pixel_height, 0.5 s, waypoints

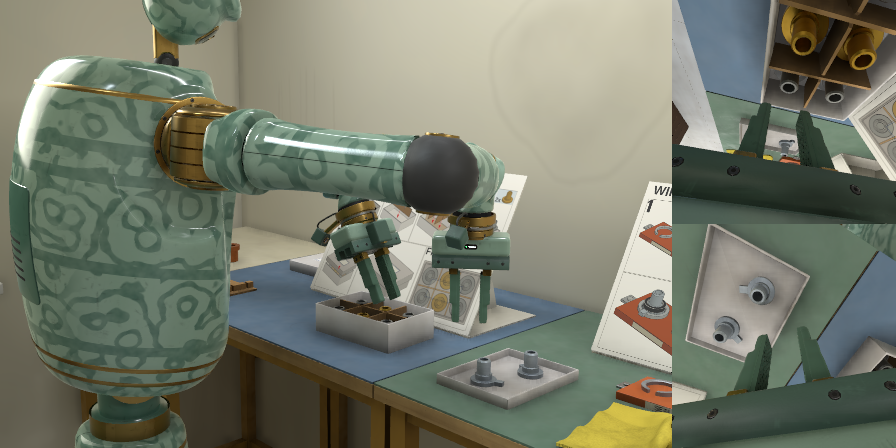R 197 375 1229, 0 100 0, -99 0 17, 29. L 80 382 1366, 33 88 -35, 72 1 69, 29. Base. Camera 471, 0 19 98, 100 0 0

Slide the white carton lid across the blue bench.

R465313096500500501500 L381289094530500528500 B500500499
